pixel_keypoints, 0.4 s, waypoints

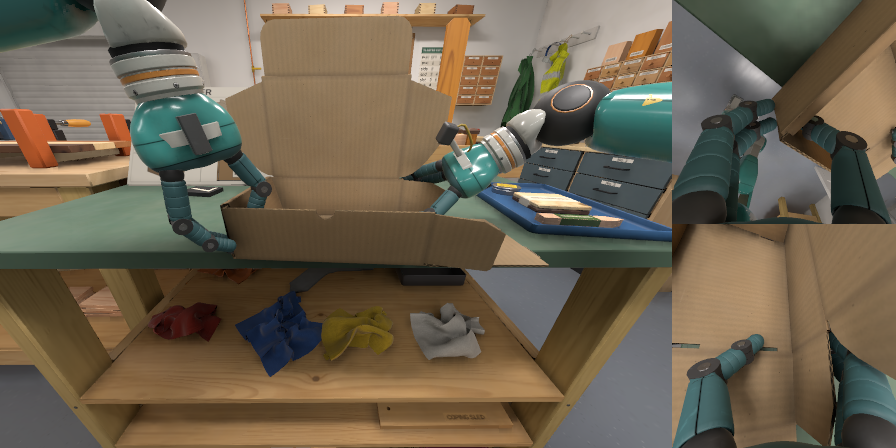R 114 -29 396, -73 45 51, 7 -70 71, 45, tips 0 -31 145, 12 31 147, -12 32 147. L -123 10 277, 16 84 52, 77 -44 46, 17, tips 0 17 144, 12 -18 146, -12 -15 146. Base. Head 0 24. Camera 1012, 0 -91 -41

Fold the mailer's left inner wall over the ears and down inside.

R630431516565510507559467523t500488502i500495499m500500500 L342364544407503521373521531t500503500i500497500m500497500 B500500500 E500499
